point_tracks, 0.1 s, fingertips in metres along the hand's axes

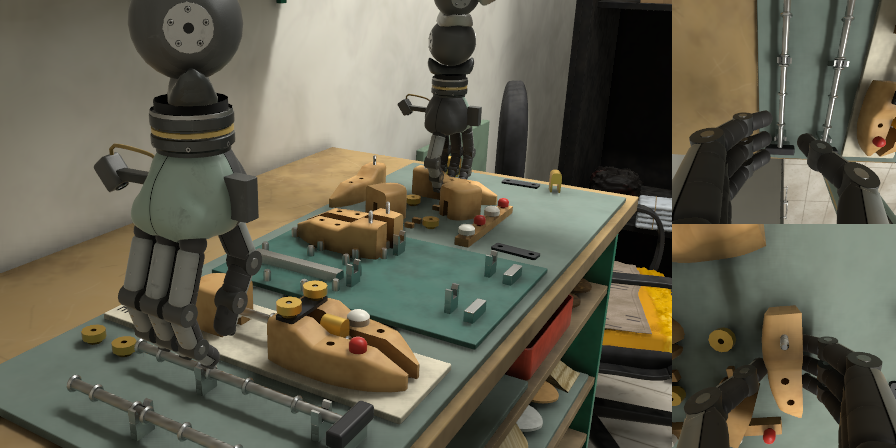R 188 -78 1315, -1 94 34, 54 -28 79, 30, tips 0 -25 144, 23 23 146, 0 23 147, -23 23 146. L -103 82 597, 0 94 34, 56 -28 78, 26, tips 0 23 145, 23 -21 147, 0 -21 147, -23 -21 147. Base. Camera 1320, 1 -94 -34
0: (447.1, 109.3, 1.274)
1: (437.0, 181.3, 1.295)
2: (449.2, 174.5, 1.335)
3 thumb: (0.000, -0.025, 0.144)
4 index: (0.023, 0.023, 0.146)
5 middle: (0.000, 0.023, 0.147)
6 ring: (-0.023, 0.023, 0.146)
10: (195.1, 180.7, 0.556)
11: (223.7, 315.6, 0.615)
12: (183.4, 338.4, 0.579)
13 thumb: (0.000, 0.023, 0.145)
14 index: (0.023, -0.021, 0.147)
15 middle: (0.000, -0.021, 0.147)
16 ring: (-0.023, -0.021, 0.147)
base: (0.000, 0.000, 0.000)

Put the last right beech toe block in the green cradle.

0: (447.8, 97.6, 1.267)
1: (439.4, 169.1, 1.294)
2: (448.0, 164.6, 1.322)
3 thumb: (0.000, -0.010, 0.139)
4 index: (0.023, 0.015, 0.144)
5 middle: (0.000, 0.016, 0.145)
6 ring: (-0.023, 0.014, 0.144)
10: (195.4, 180.6, 0.556)
11: (223.9, 315.4, 0.615)
12: (183.5, 338.2, 0.579)
